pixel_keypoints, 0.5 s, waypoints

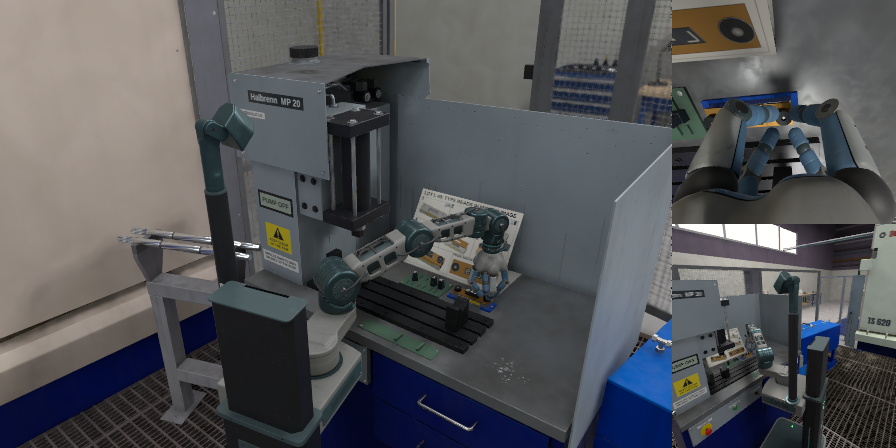R 509 229 1818, 4 91 41, -3 41 -91, 26, tips 0 -23 157, 23 0 158, 0 22 157, -23 0 157. Base. Camera 1034, -4 -91 -42

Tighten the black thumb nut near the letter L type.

R652553500641598495658603505t500499500i500500500m500501500r500500500 B500500500
